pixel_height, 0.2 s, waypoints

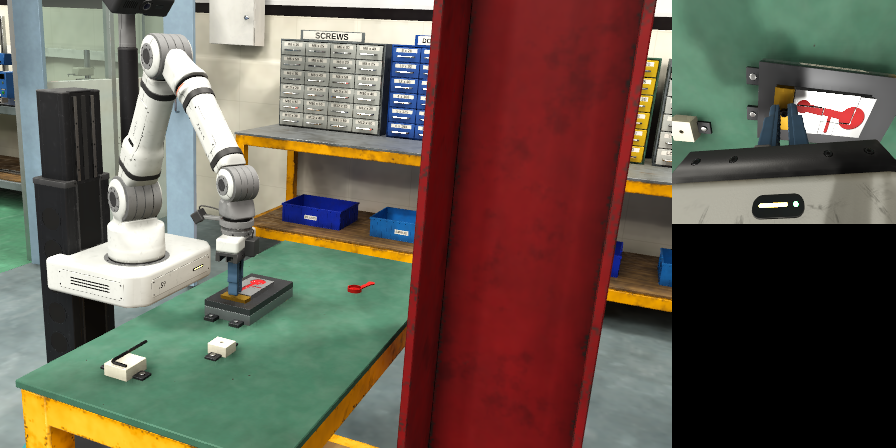R -187 512 1316, -2 100 1, 21 0 98, 9. Base. Camera 573, 1 27 96, 100 -5 0

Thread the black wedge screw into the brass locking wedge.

R236287061499560500492 B500500500
